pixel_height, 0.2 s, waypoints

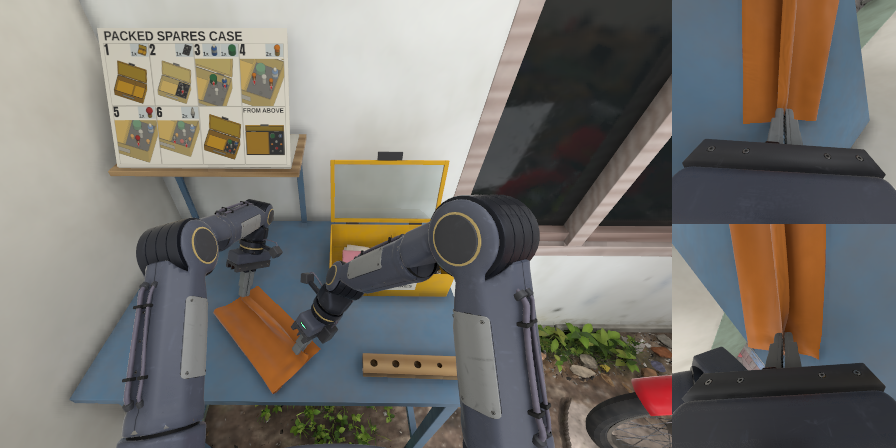R -86 664 310, -49 84 -24, 59 52 62, 2. L -254 664 467, -20 83 -52, -58 -53 -62, 2. Base. Head 0 41. Camera 697, 0 66 75, 100 0 0

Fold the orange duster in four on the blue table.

R298346036502503505499 L243289037496497498501 B500500500
